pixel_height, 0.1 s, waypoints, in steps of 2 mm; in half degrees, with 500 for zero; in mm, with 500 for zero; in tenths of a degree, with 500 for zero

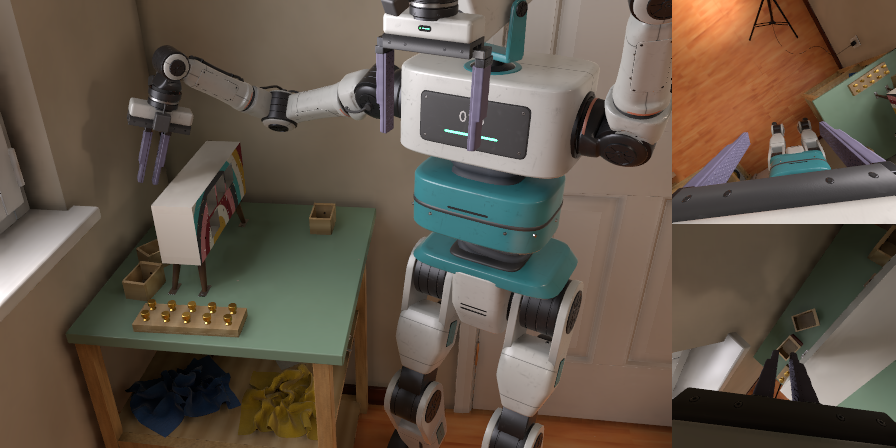R -437 609 1309, -32 94 -12, 89 34 31, 20. L 122 354 885, 0 100 0, -83 0 56, 128. Base. Camera 1630, -2 49 87, 100 4 0

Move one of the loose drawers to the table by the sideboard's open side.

R146188488502538489501 L427130638
